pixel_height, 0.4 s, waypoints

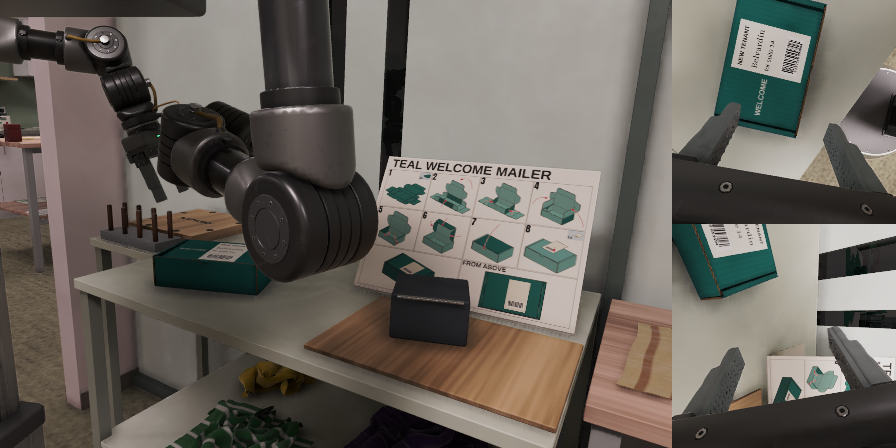R -114 148 846, 14 57 81, 10 -82 57, 80. L -325 155 965, 37 93 0, -17 7 -98, 80. Base. Camera 350, 1 22 98, 100 -3 0

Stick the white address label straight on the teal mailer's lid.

done
